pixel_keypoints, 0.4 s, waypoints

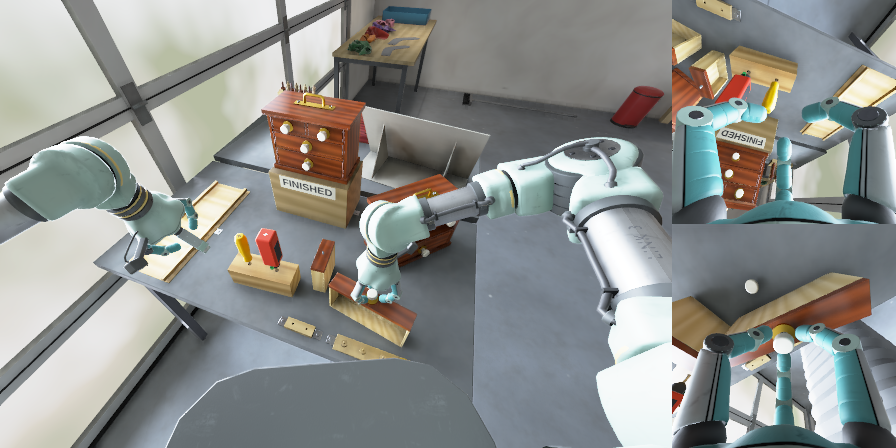R 87 163 638, 0 68 74, 5 74 -67, 31, tips 0 -24 146, 21 12 146, -20 12 146. L -301 35 567, 12 43 89, -85 51 -13, 43, tips 0 30 132, 26 -14 132, -25 -15 132. Base. Head -4 47. Camera 1506, 0 -68 -73

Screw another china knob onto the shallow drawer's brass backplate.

R542559499524594487547611511t500500500i500501500m500500500 L314484500343534501369513499t500500500i500500500m500500500 B500500500 E500500
